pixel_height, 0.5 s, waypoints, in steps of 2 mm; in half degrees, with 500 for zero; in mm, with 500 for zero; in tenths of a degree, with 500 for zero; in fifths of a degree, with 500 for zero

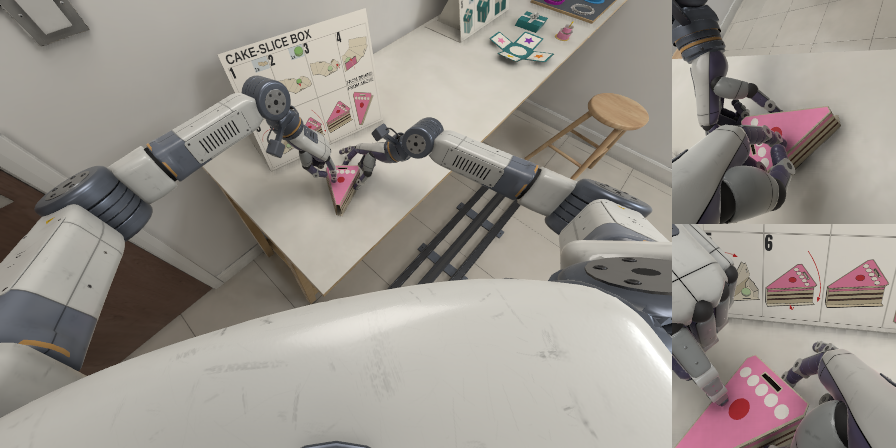R 43 558 442, -47 81 -35, -41 15 90, 86, tips 14 15 125, 24 79 126, 4 153 102, -10 40 66, -21 39 59. L -65 517 421, -19 98 -1, -98 -19 -9, 0, tips 33 -78 95, 28 -107 122, 5 -40 64, -10 -37 59, -22 -37 55. Base. Head -14 62. Camera 1392, 0 88 47, 100 0 0

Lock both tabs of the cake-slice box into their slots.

R349178418500504500498t502502500i500498500m500500500r500500500l500500500 L310174437500500502500t500500501i500496499m500500501r500500500l500500500 B500500500
